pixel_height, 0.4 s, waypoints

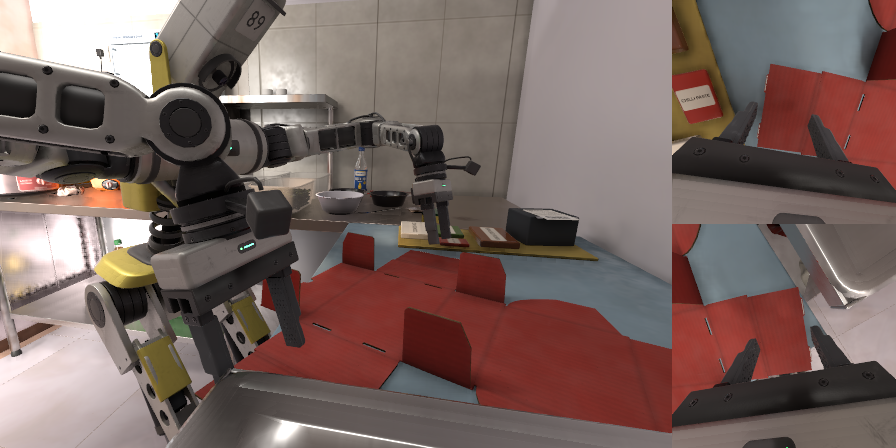R -63 192 265, 26 96 -7, -55 9 -83, 70. L 228 193 688, 16 96 -21, -58 -8 -81, 70. Base. Camera 249, 0 24 97, 100 -1 0

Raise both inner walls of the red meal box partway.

R262364050500500500500 L439238049500500500500 B500500500
